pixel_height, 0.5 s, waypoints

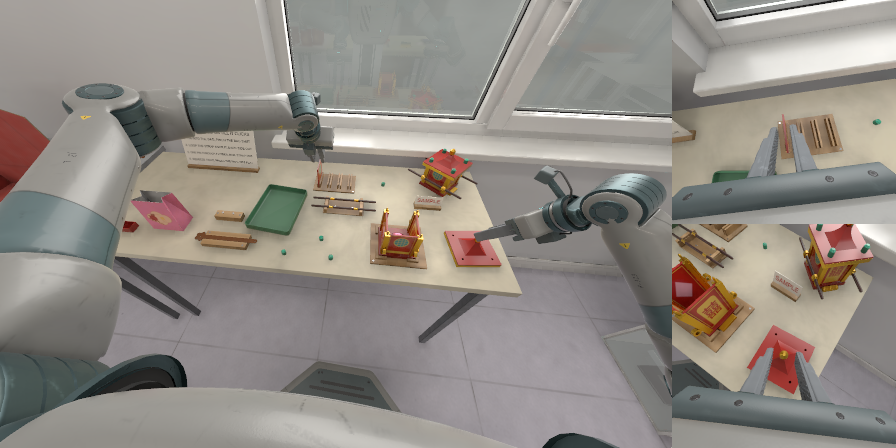R 406 479 363, -16 89 43, 94 0 35, 40. L -63 454 675, 7 84 53, 99 -1 -11, 23. Base. Camera 570, 0 77 64, 100 0 0

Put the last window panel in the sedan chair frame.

L318165078500500500500 B500500500
